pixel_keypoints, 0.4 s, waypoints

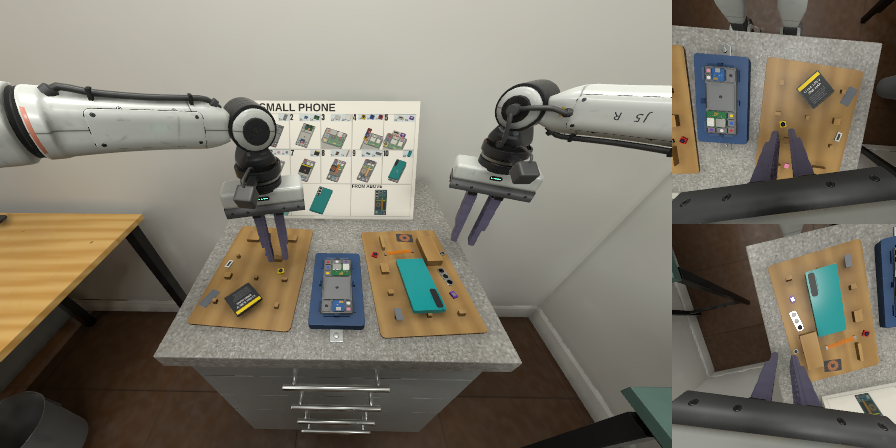R 274 26 515, -1 76 65, -93 -24 27, 22. L -121 61 500, 0 77 64, -98 13 -16, 17. Base. Head 0 40. Camera 418, 0 -76 -64

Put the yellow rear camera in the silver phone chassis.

R649445500 L433493504434561505452557504 B500500500 E501500
